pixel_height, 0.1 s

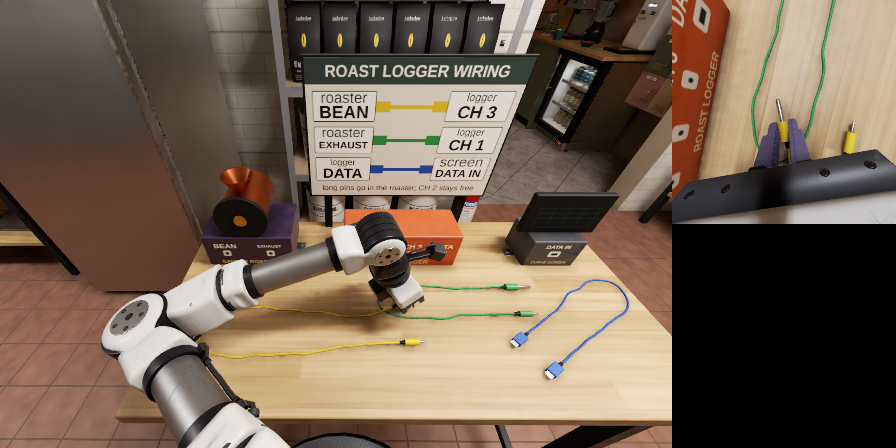R 137 512 350, 31 94 15, 42 0 -91, 14. Base. Camera 526, 0 65 76, 100 0 0

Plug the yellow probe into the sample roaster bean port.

R402297026500499500486 B500500500
